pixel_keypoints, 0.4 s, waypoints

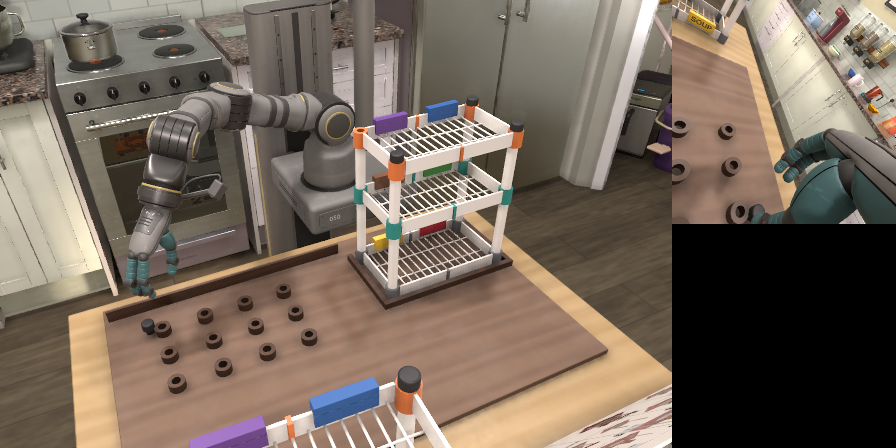R -271 86 838, 3 82 57, -44 52 -73, 41, tips 13 12 104, 20 66 105, 6 66 105. Base. Camera 663, -3 -82 -57

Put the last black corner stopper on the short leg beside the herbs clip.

R287536533320606531290644530t500500500i500500500m500501499
